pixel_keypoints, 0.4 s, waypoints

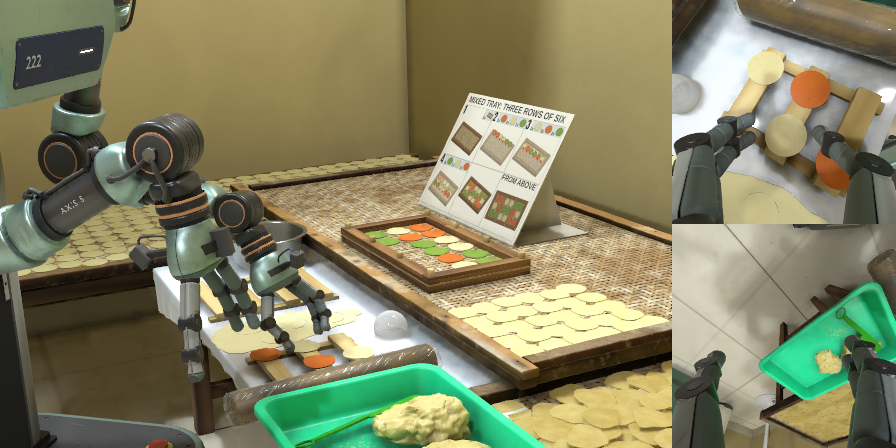R -134 137 1109, 24 95 21, 28 -27 92, 126, tips 0 -75 146, 12 74 147, -12 74 147. L -54 185 1608, 47 88 -2, -65 33 -68, 63, tips 0 40 146, 12 -39 146, -12 -39 147. Base. Camera 653, -5 -96 -27

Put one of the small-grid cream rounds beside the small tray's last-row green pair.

R357529500i500500500m500500500 L435580502453687505482660501t500493499i500506500m500505499
